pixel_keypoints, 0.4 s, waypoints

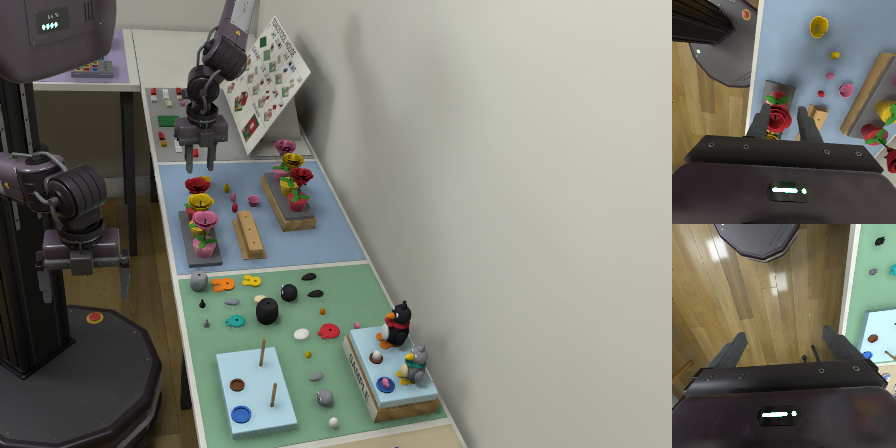R -422 115 1089, -16 79 59, 95 -3 30, 110. L -319 -136 1504, -16 79 59, 88 -15 44, 39. Base. Camera 975, 16 -79 -59

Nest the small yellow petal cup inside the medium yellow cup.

R247517501 L371342573 B500500500
